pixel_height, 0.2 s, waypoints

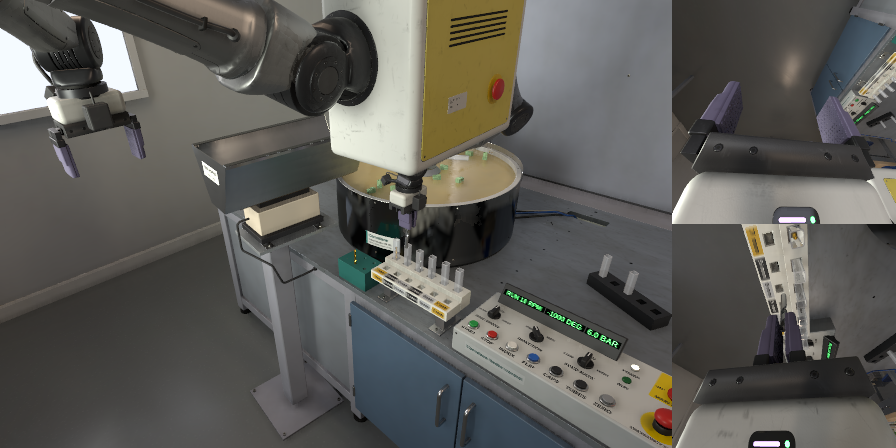R 165 582 1047, 0 100 0, 75 0 66, 8. L -390 224 668, 0 100 0, 72 0 69, 94. Base. Camera 858, -3 48 88, 100 6 0

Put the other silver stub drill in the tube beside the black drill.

R442231276499500499497 L104157634500500500500 B500500500
